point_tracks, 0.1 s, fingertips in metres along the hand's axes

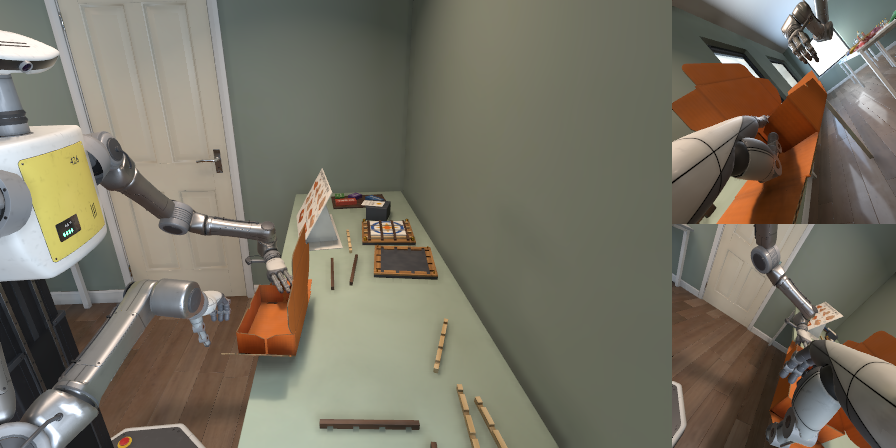R -322 270 954, 4 85 52, 8 -52 85, 66, tips 12 10 134, 25 92 136, 6 92 135, -11 92 132. L -196 262 1323, 27 96 -9, -30 17 94, 54, tips 29 -91 95, 26 -156 104, 4 -166 110, -19 -160 100. Base. Camera 1524, -2 -92 -39
0: (199.6, 292.4, 0.892)
1: (203.7, 340.8, 0.918)
2: (216.0, 315.3, 0.991)
3 thumb: (0.012, 0.010, 0.134)
4 index: (0.025, 0.092, 0.136)
5 middle: (0.006, 0.092, 0.135)
6 ring: (-0.011, 0.092, 0.132)
10: (271.5, 263.9, 1.334)
11: (278.5, 296.2, 1.358)
12: (281.8, 296.5, 1.288)
13 thumb: (0.029, -0.091, 0.095)
14 index: (0.026, -0.156, 0.104)
15 middle: (0.004, -0.166, 0.110)
16 ring: (-0.019, -0.160, 0.100)
base: (0.000, 0.000, 0.000)

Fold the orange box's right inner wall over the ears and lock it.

0: (201.3, 305.6, 0.833)
1: (205.9, 356.6, 0.860)
2: (219.0, 328.0, 0.933)
5 middle: (0.006, 0.093, 0.136)
10: (271.1, 265.2, 1.333)
11: (278.2, 297.3, 1.359)
12: (281.3, 298.1, 1.291)
14 index: (0.029, -0.155, 0.104)
15 middle: (0.004, -0.166, 0.109)
16 ring: (-0.020, -0.157, 0.104)
